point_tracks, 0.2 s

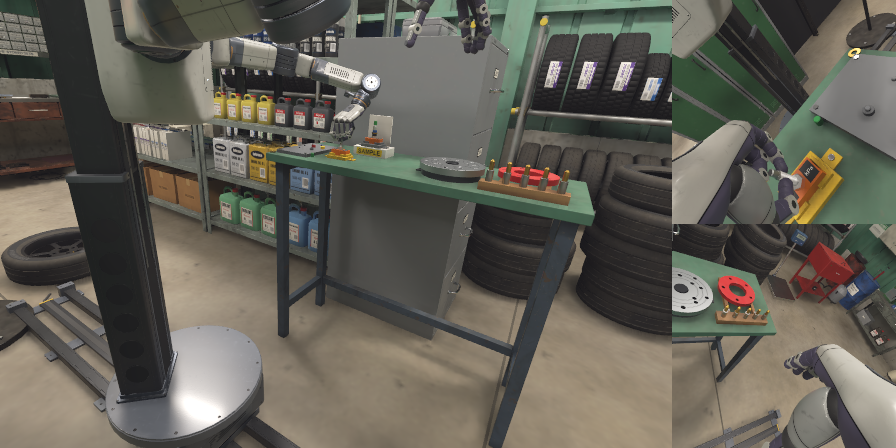R 186 -319 599, -5 93 38, 97 -4 23, 96, tips 15 -12 123, 21 106 124, 4 106 125, -13 107 122, -28 104 102. L 20 -298 1242, -6 92 38, 78 -19 59, 0, tips 18 -35 106, 19 -55 108, 6 -45 63, -10 -43 56, -22 -42 51. Base. Camera 1129, 5 -93 -38
0: (452.8, -40.9, 0.554)
1: (410.0, 39.1, 0.586)
2: (469.5, 44.6, 0.612)
3: (0.015, -0.012, 0.123)
4: (0.021, 0.106, 0.124)
5: (0.004, 0.106, 0.125)
6: (-0.013, 0.107, 0.122)
7: (-0.028, 0.104, 0.102)
10: (342.7, 107.0, 1.197)
11: (342.5, 141.5, 1.248)
12: (338.3, 141.7, 1.236)
13: (0.018, -0.035, 0.106)
14: (0.019, -0.055, 0.108)
15: (0.006, -0.045, 0.063)
16: (-0.010, -0.043, 0.056)
17: (-0.022, -0.042, 0.051)
base: (0.000, 0.000, 0.000)

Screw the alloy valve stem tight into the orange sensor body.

0: (453.3, -40.9, 0.553)
1: (410.3, 39.2, 0.585)
2: (469.8, 44.7, 0.612)
10: (342.8, 107.0, 1.196)
11: (342.6, 141.4, 1.248)
12: (338.4, 141.7, 1.236)
13: (0.017, -0.036, 0.106)
14: (0.019, -0.052, 0.106)
15: (0.006, -0.044, 0.065)
16: (-0.010, -0.042, 0.058)
17: (-0.021, -0.041, 0.052)
